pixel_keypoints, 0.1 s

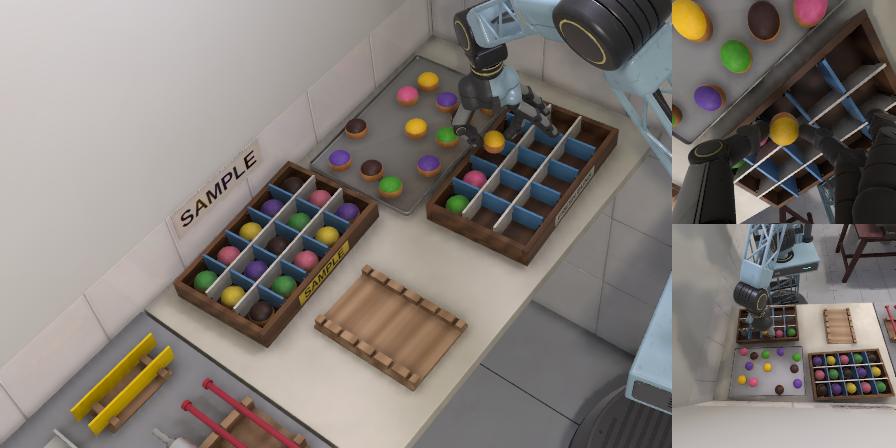R 308 -174 1931, 18 61 77, 97 -23 -5, 38, tips 0 -31 176, 30 111 167, 0 30 178, -30 111 168. Base. Camera 1508, -13 -63 -77

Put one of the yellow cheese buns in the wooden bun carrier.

R652308505642377505668368505t500501500i500501500m500500501r500500500
